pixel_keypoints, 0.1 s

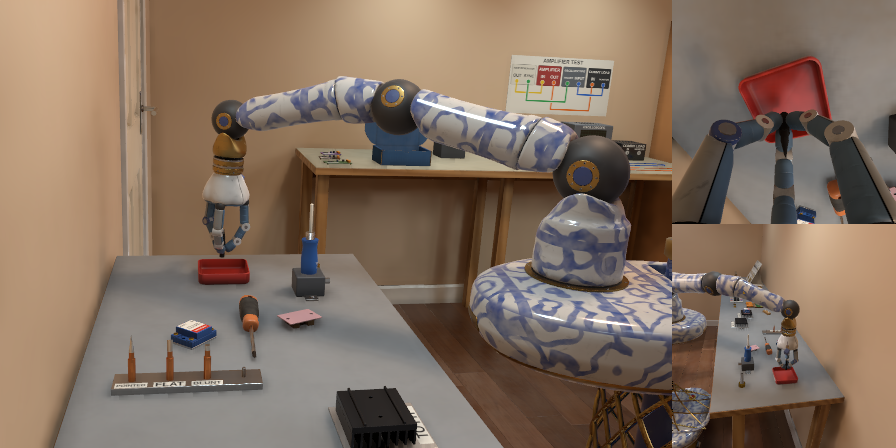R -227 42 1374, -11 96 27, 79 25 -56, 5, tips 0 -11 146, 9 6 146, -9 5 146. Base. Camera 458, 5 -97 -25

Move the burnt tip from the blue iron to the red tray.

R391463506383546504390550507t500505497i492495495m509495495 B500500500
